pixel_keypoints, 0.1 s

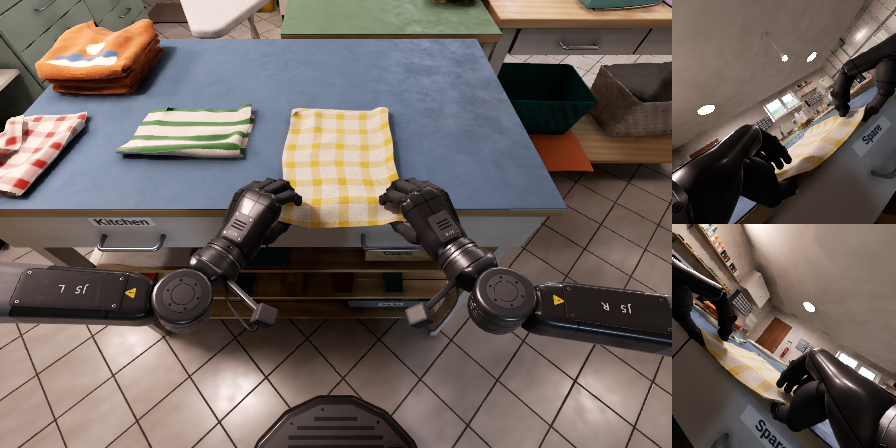R 93 -25 550, -36 -17 92, -30 -91 -29, 20, tips 15 28 124, 21 63 126, 4 63 125, -13 64 122, -27 68 110. L -78 -25 551, 36 -18 92, -30 91 29, 20, tips 16 -28 124, 21 -63 125, 4 -63 125, -12 -63 122, -27 -69 110. Base. Head 0 49. Camera 1306, 0 -58 -81

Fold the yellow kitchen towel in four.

R598496496556492495551465499t500504500i500496500m500497500r500496500l500494500 L411497497451492496456465499t499496500i500503500m500504500r500503500l500506500 B500500500 E500499
